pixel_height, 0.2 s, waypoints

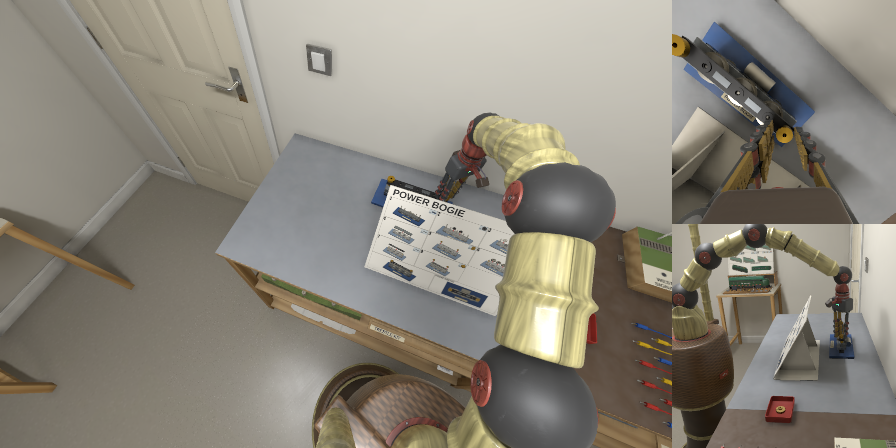R 371 771 546, -1 100 0, 94 0 34, 33. Base. Camera 885, 0 87 49, 100 0 0

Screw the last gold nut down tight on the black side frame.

R446194113500442500500 B500500500
